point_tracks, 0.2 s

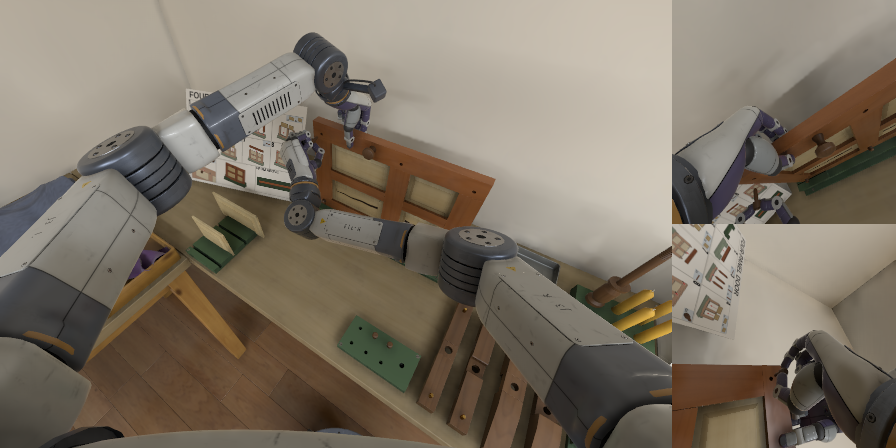R -55 -205 690, 48 -70 52, -77 -62 -13, 2, tips 18 34 107, 19 56 109, 7 45 63, -10 43 56, -22 41 51. L 44 -200 674, 0 64 77, -56 64 -53, 19, tips 13 -31 125, 21 -65 128, 3 -65 128, -10 -40 66, -22 -39 59. Base. Head 4 50. Camera 697, 0 -64 -77
0: (283.6, 168.1, 0.627)
1: (315.7, 141.0, 0.691)
2: (308.6, 135.0, 0.688)
3: (0.018, 0.034, 0.107)
4: (0.019, 0.056, 0.109)
5: (0.007, 0.045, 0.063)
6: (-0.010, 0.043, 0.056)
7: (-0.022, 0.041, 0.051)
10: (356.7, 86.5, 0.582)
11: (349.3, 141.9, 0.664)
12: (357.9, 134.0, 0.684)
13: (0.013, -0.031, 0.125)
14: (0.021, -0.065, 0.128)
15: (0.003, -0.065, 0.128)
16: (-0.010, -0.040, 0.066)
17: (-0.022, -0.039, 0.059)
base: (0.000, 0.000, 0.000)
head: (0.071, 0.874)

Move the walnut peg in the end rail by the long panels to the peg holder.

0: (274.2, 173.8, 0.607)
1: (309.6, 148.5, 0.675)
2: (303.3, 142.5, 0.673)
3: (0.020, 0.050, 0.096)
4: (0.022, 0.038, 0.095)
7: (-0.021, 0.040, 0.052)
10: (356.7, 86.7, 0.582)
11: (351.0, 140.5, 0.668)
12: (356.3, 135.6, 0.681)
13: (0.016, -0.053, 0.119)
14: (0.021, -0.056, 0.125)
15: (0.004, -0.054, 0.124)
16: (-0.010, -0.040, 0.065)
17: (-0.021, -0.039, 0.059)
